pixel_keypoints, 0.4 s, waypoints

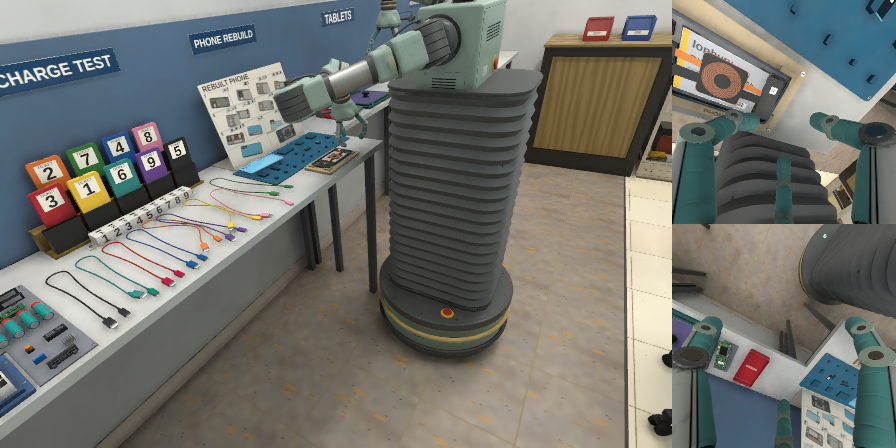R 211 -687 1457, 8 84 54, -54 49 -68, 142, tips 0 -82 147, 71 41 147, -71 41 147. L 50 -309 1313, 20 70 68, -47 -54 70, 63, tips 0 40 143, 34 -19 142, -34 -20 142. Base. Camera 1310, -8 -84 -54

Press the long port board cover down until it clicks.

R551193500t500500500i500500500m500500500 L503335516503380498511387513t500487490i484509491m516509491 B500500500
